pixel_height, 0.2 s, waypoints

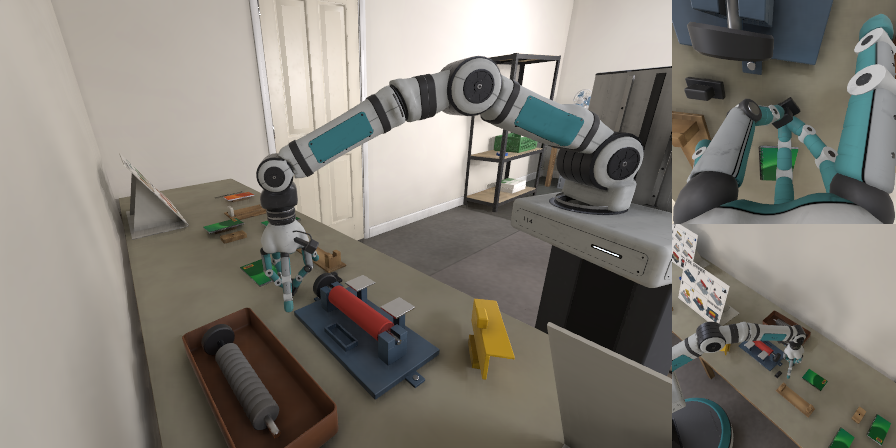R -127 377 626, 0 100 0, -98 0 19, 8, tips 0 -13 145, 105 -34 136, 6 10 146, -6 10 146, -105 -34 136. Base. Camera 421, -2 36 93, 100 6 0

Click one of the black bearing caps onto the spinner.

R295263094500526500513t500532473i494502504m485475477r515474477l511503507 B500500500
